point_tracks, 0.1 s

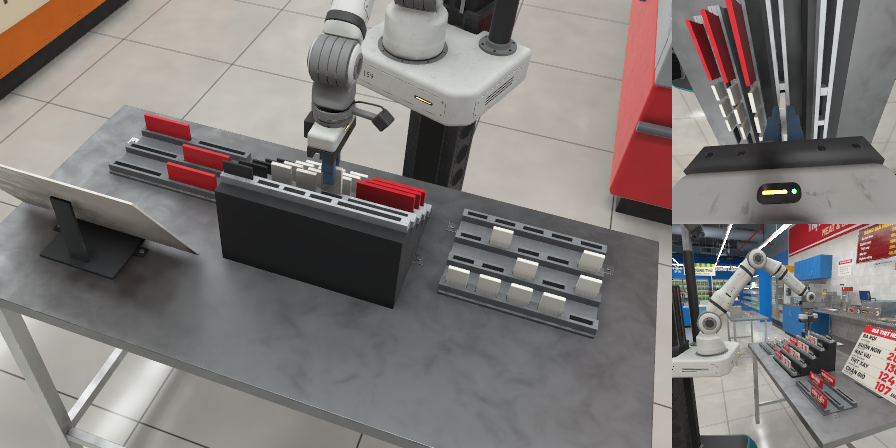R -9 -86 1186, -3 72 70, -34 65 -68, 7. Base. Camera 957, 3 -71 -70
0: (332.0, 116.6, 1.103)
1: (332.5, 168.9, 1.196)
2: (327.1, 178.3, 1.177)
base: (0.000, 0.000, 0.000)

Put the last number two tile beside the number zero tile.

0: (332.3, 120.4, 1.107)
1: (332.2, 173.5, 1.198)
2: (328.2, 180.4, 1.184)
